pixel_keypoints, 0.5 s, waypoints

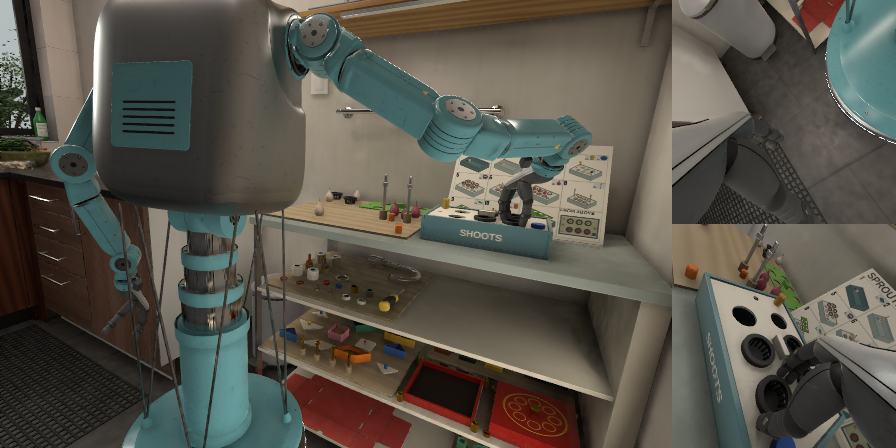R 442 -14 868, -3 97 23, -13 -24 96, 52, tips 17 13 125, 23 80 126, 7 80 125. L -619 313 1020, -37 90 -26, -24 -36 -90, 96, tips 15 12 123, 21 -106 124, 4 -106 125. Base. Camera 1007, 4 -97 -23

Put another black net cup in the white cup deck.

R685408495687487491668476500t500496500i500505500m500502500 L308600500271656500303661500 B500500500
